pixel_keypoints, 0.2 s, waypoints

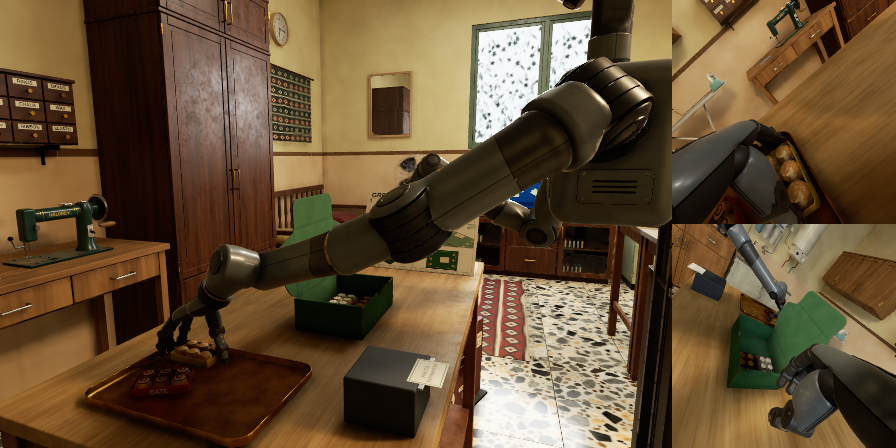R 172 37 1239, -13 99 6, -83 -7 -55, 28, tips 17 24 124, 26 69 125, 6 69 124, -15 69 121. L -278 257 862, -1 99 16, 91 8 -41, 96, tips 17 17 120, 29 -108 122, 6 -111 123, -18 -110 119. Camera 400, -1 -99 -15

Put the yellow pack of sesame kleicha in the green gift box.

R563456500565518502549517498t499500500i500501500m500501500r500501500 L360601500384695502343679497t500491503i499511503m500502501r501511502
